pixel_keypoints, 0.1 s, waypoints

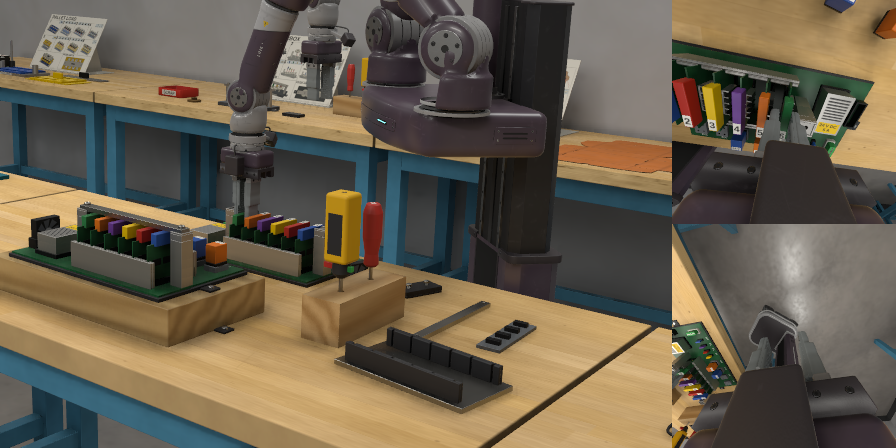R -37 -300 2371, -4 97 24, 59 -17 79, 40. L -172 -22 1965, -4 97 23, -81 -17 57, 15. Base. Camera 1415, 4 -97 -24

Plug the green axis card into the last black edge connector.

R485227500475307500491304500 L411381499402471500418476498 B500500500
